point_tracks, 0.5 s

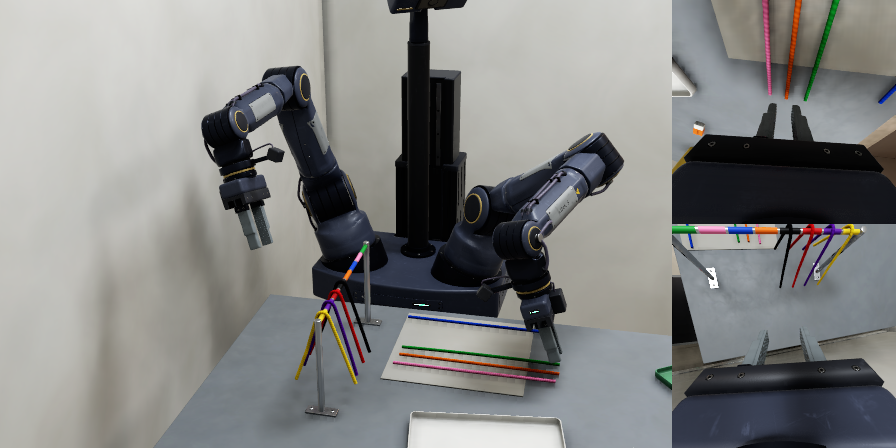R -143 31 1675, 30 95 3, -33 13 -93, 45. L 397 233 1611, 34 92 21, 29 -31 90, 21. Camera 896, -3 -92 -38
0: (240.4, 178.9, 1.671)
1: (266.3, 237.0, 1.706)
2: (252.2, 242.2, 1.645)
10: (534.0, 291.6, 1.586)
11: (554.3, 346.0, 1.630)
12: (552.7, 356.1, 1.593)

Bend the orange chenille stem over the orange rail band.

0: (240.4, 179.1, 1.671)
1: (266.4, 237.1, 1.706)
2: (252.3, 242.4, 1.645)
10: (533.2, 305.5, 1.598)
11: (553.3, 359.2, 1.641)
12: (551.7, 369.4, 1.604)
